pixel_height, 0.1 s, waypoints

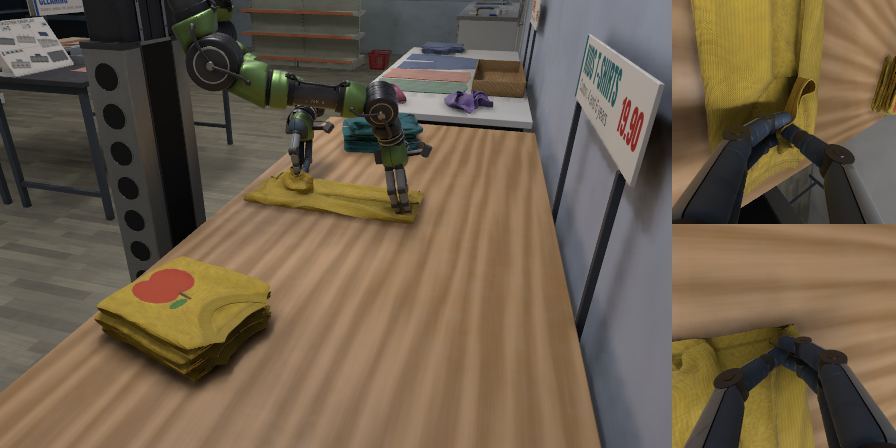R 153 471 1028, 16 92 -37, -33 -30 -90, 0, tips 0 -5 145, 12 2 147, -12 2 147. L -93 448 1188, -6 80 -60, -31 -59 -75, 0, tips 0 4 144, 12 -1 147, -12 -4 146. Base. Camera 504, 0 45 89, 100 0 0

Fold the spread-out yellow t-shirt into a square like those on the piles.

R401206028497500501500t500532477i500473483m500473483 L298175039493500501501t500470478i500526483m500526485 B500500500
